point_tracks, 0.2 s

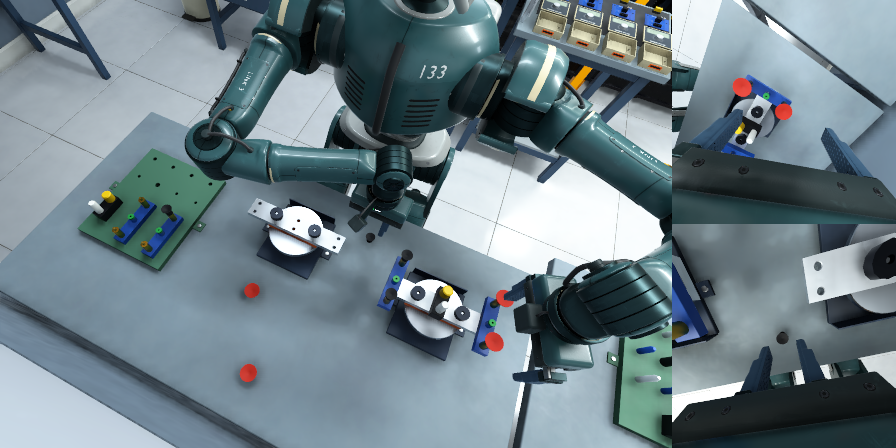R 79 4 766, -8 46 88, -90 -41 14, 35. L 279 170 540, -5 45 89, -11 88 -45, 110. Base. Camera 757, 6 -46 -89
0: (382.1, 195.7, 0.660)
1: (383.1, 230.3, 0.762)
2: (359.9, 219.8, 0.770)
10: (566.5, 316.8, 0.433)
11: (522.7, 379.7, 0.510)
12: (511.8, 292.3, 0.570)
base: (0.000, 0.000, 0.000)

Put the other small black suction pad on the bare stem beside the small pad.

0: (382.4, 202.4, 0.679)
1: (383.7, 235.0, 0.782)
2: (361.1, 224.8, 0.790)
10: (566.2, 316.7, 0.433)
11: (522.4, 379.6, 0.510)
12: (511.6, 292.3, 0.570)
